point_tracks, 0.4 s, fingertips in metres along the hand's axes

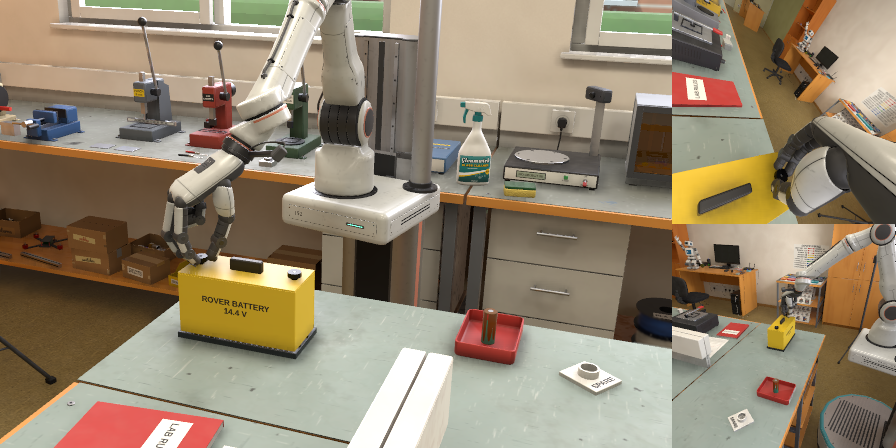R -251 55 1425, -2 95 32, -90 12 -42, 14, tips 22 50 175, 33 85 177, 8 87 177, -14 57 88, -30 57 79. Base. Camera 686, 2 -94 -33
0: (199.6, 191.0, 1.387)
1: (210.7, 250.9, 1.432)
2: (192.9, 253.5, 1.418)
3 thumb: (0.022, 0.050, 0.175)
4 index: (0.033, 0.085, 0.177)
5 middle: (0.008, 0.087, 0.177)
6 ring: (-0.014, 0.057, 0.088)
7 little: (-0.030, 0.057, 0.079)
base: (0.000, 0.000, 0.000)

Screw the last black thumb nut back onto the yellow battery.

0: (199.5, 191.6, 1.384)
1: (206.7, 253.3, 1.421)
2: (196.6, 252.0, 1.426)
3 thumb: (0.025, 0.084, 0.161)
4 index: (0.031, 0.068, 0.171)
5 middle: (0.008, 0.068, 0.169)
6 ring: (-0.014, 0.059, 0.082)
7 little: (-0.030, 0.058, 0.075)
